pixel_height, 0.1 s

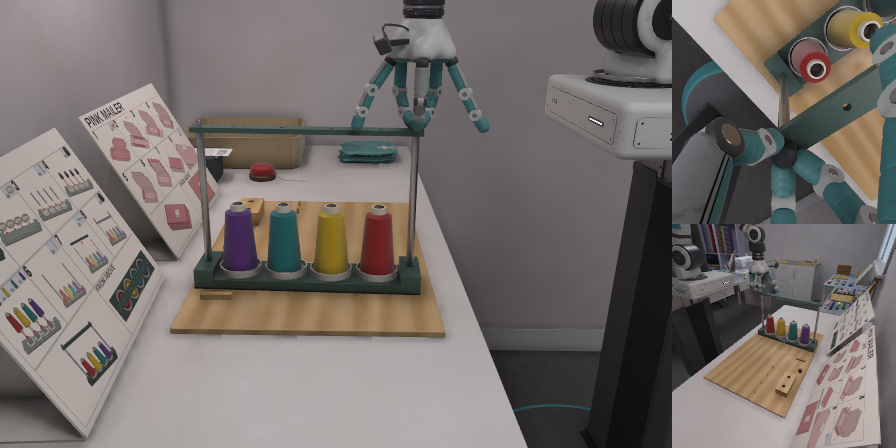R 125 185 950, -1 100 -1, 7 1 100, 11, tips 0 -14 146, 89 -29 145, 8 11 145, -8 10 146, -95 -31 143. Base. Camera 471, 0 35 94, 100 -1 0

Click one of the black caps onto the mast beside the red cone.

R417120285500500499489t500511494i500500500m494492495r506492495l497499498 B500500500
